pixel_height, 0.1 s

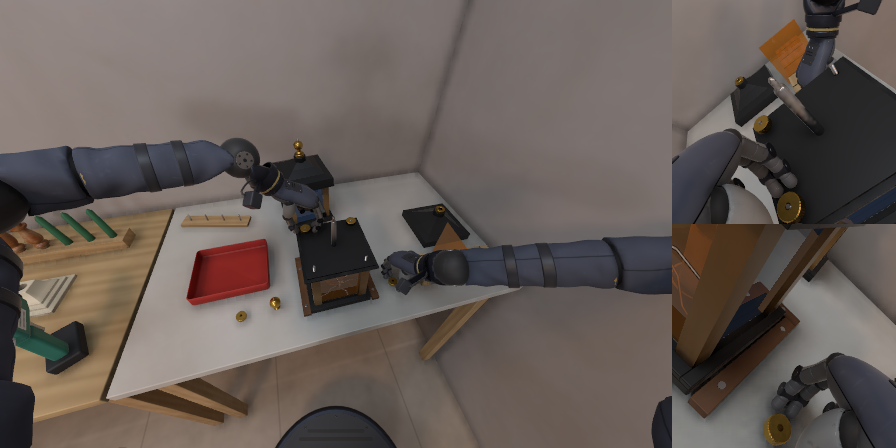R 165 574 347, -4 100 0, -45 -1 89, 34, tips 15 23 124, 24 71 125, 7 72 125, -10 40 66, -21 39 59. L -77 409 400, 0 100 0, -97 0 -23, 31, tips 15 -24 124, 24 -70 126, 6 -69 125, -10 -40 66, -22 -39 59. Base. Head 0 45. Camera 590, 0 70 71, 100 0 0

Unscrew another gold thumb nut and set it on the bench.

R393280015500500500501t500500500i500500500m500500500r500500500l500500500 L305227179500546500501t500499500i500500500m500500500r500500500l500500500 B500500500 E500500
